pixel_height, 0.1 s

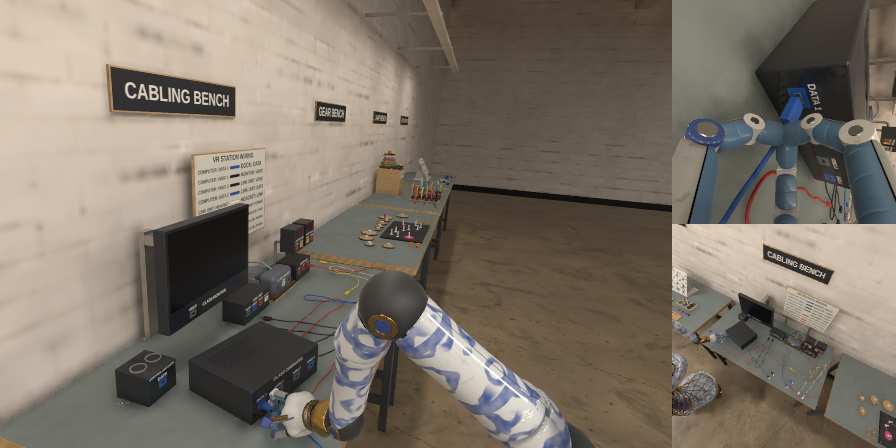R -103 660 819, -60 47 65, 28 -63 72, 0, tips 0 -7 133, 5 2 133, -5 6 133. Base. Camera 702, 1 24 97, 100 -6 0

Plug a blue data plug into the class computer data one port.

R272408041500500500518t500519484i477487475m522485476 B500500500
